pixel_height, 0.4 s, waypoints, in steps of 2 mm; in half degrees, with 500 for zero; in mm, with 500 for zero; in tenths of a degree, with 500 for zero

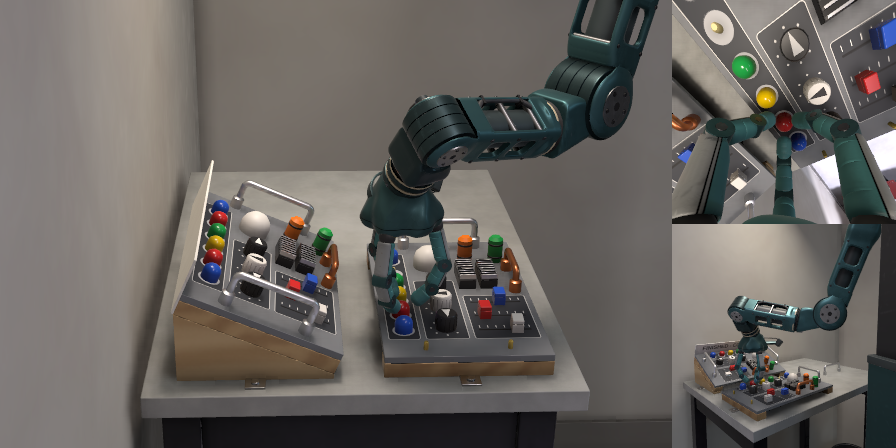R 85 630 1235, 2 100 -1, 51 -2 -86, 24, tips 0 -20 152, 17 10 151, -19 11 152. Base. Camera 1546, 0 40 92, 100 -1 0

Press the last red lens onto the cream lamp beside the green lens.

R392280465500501501513t500493500i507504501m497502501 B500500500
